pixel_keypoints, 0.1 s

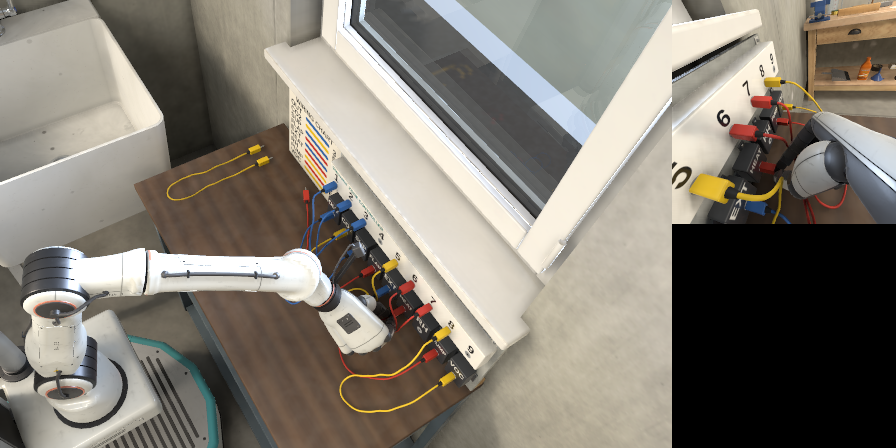R 114 207 1291, 41 5 91, 49 83 -26, 0, tips 19 56 177, 23 78 180, 9 62 93, -14 58 83, -30 58 75. Base. Camera 1248, 7 -55 -83

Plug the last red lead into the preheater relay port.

R530646498548631498552643498t503514496i502484494m500501497r499501498l500501497 B500500500
